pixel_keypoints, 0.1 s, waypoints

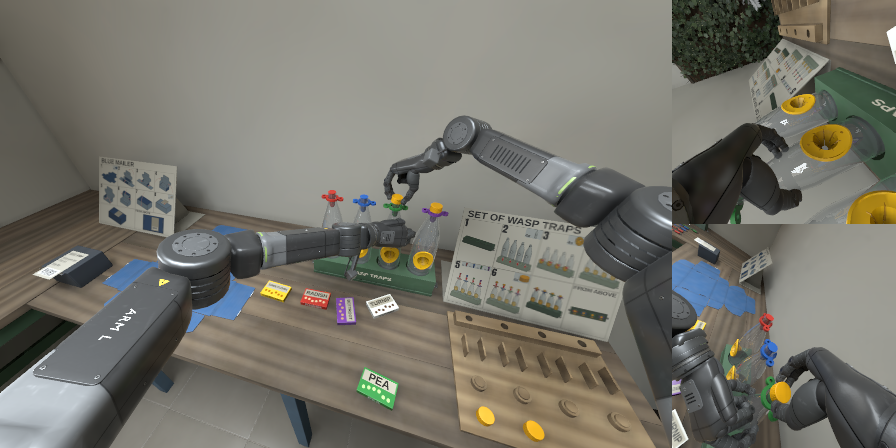R 170 -74 651, -6 77 64, -71 -48 51, 24, tips 15 28 124, 24 66 125, 6 68 125, -10 42 57, -22 41 52. L 173 21 714, 26 -23 94, -96 -16 22, 53, tips 15 -12 125, 23 -81 125, 6 -79 125, -10 -42 56, -22 -42 51. Base. Head 0 36. Camera 647, 0 -80 -59

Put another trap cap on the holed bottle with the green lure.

R568399517565465510556459502t500507499i500496499m500496499r500500500l500500500 L554527498547507496566512501t503469494i499518497m500514496r500500500l500500500 B500499500 E501500
